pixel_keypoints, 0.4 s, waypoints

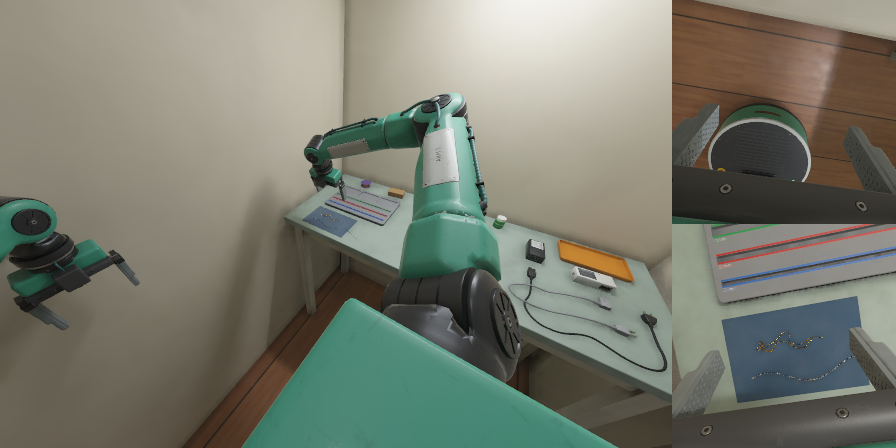R -19 -124 887, 19 54 82, 83 36 -43, 110. L -490 157 465, 0 78 62, 56 -52 65, 110. Camera 1385, 0 -78 -63

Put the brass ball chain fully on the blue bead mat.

R488417496482444496509458494 L220552501300580501223649501
